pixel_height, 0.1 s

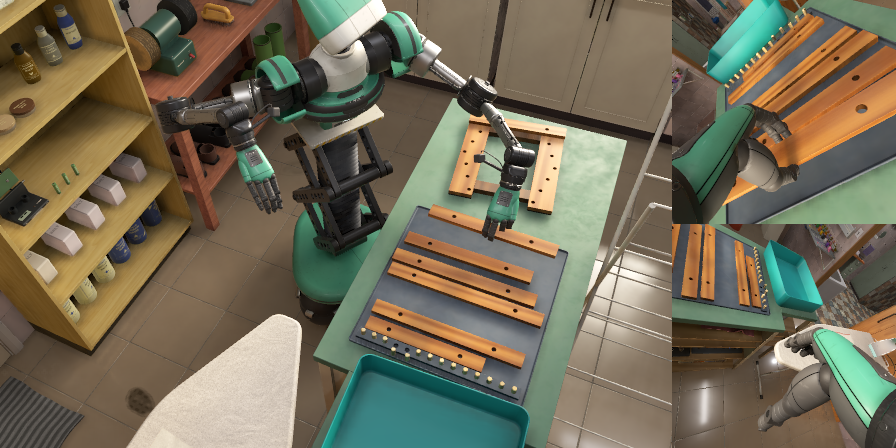R -248 1178 1086, 0 100 0, 50 0 -87, 96, tips 15 -12 123, 21 106 124, 4 106 125, -13 107 122, -28 104 102. L 360 1376 1092, 0 100 0, 44 0 90, 35, tips 15 -21 124, 24 -71 125, 7 -72 125, -10 -42 56, -22 -41 52. Base. Camera 1449, -5 77 63, 100 6 0

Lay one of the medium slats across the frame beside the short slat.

R267191271 L491228073500500500485t503477494i498512497m499512496r500500500l500499499 B499502501
